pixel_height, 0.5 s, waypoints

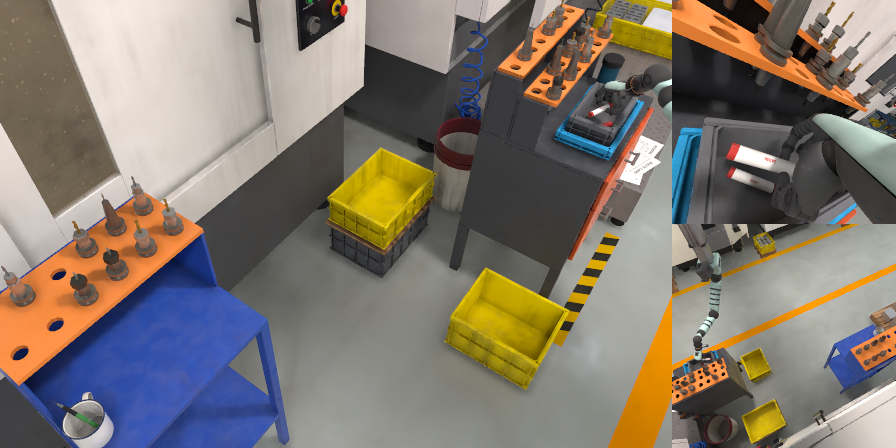R 883 1140 1546, -4 100 3, -25 -4 97, 4, tips 15 32 108, 22 57 109, 5 45 62, -12 43 56, -28 40 51. Base. Camera 1241, -1 74 67, 100 1 0

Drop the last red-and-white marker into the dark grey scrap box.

R599117058496507495496t501508496i499492496m500499501r500500500l500500500 B500500500
